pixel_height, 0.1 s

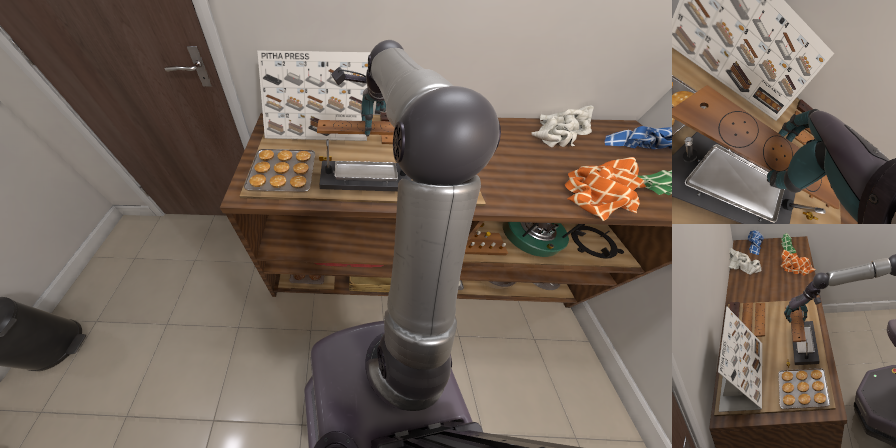R 95 405 689, 0 100 1, 4 -1 100, 55, tips 15 11 124, 24 80 126, 6 80 125, -10 43 56, -22 41 51. Base. Camera 600, 0 80 61, 100 0 0

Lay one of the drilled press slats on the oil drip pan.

R369130189500500500485t501523496i498490499m500488498r500499500l501499501
